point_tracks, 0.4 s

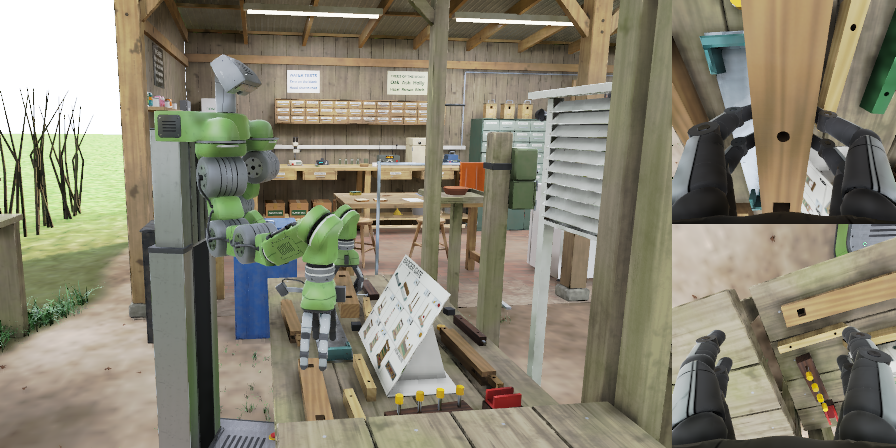R -35 257 1112, -1 98 18, 13 -18 98, 126, tips 18 -74 147, 18 74 147, -18 74 147, -18 -74 147. L 32 229 1852, -1 99 17, 100 0 7, 50, tips 18 32 146, 18 -34 146, -18 -34 146, -18 33 145. Base. Camera 1364, 1 -98 -18
0: (318.7, 291.3, 1.091)
1: (312.5, 362.0, 1.041)
2: (323.5, 333.6, 1.184)
3: (0.018, -0.074, 0.147)
4: (0.018, 0.074, 0.147)
5: (-0.018, 0.074, 0.147)
6: (-0.018, -0.074, 0.147)
10: (344.5, 255.5, 1.832)
11: (354.3, 289.2, 1.855)
12: (334.0, 289.5, 1.850)
13: (0.018, 0.032, 0.146)
14: (0.018, -0.034, 0.146)
15: (-0.018, -0.034, 0.146)
16: (-0.018, 0.033, 0.145)
base: (0.000, 0.000, 0.000)

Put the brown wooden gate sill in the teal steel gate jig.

0: (318.5, 291.3, 1.091)
1: (312.3, 362.0, 1.041)
2: (323.3, 333.6, 1.184)
10: (332.4, 266.1, 1.748)
11: (340.6, 301.1, 1.772)
12: (323.9, 301.6, 1.766)
13: (0.018, -0.015, 0.119)
14: (0.018, 0.030, 0.101)
15: (-0.018, 0.029, 0.101)
16: (-0.018, -0.029, 0.103)
